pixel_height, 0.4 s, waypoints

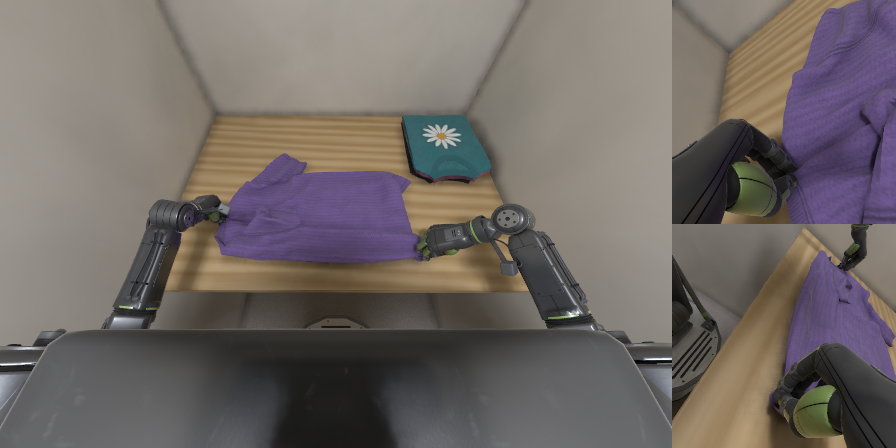R 275 607 243, 0 100 0, -100 0 9, 0, tips 14 55 117, 21 56 124, 4 59 124, -13 55 122, -28 56 109. L -367 617 372, 0 100 1, 17 1 -99, 0, tips 18 -46 122, 21 -59 126, 5 -52 124, -13 -50 122, -28 -52 109. Base. Head 0 60. Camera 647, 0 87 50, 100 0 0

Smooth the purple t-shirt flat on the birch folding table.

R430256033t506523484i499480490m501489495r500500500l500500500 L222220026t503466478i498527487m500509495r500500500l500500500 B500500500 E499500
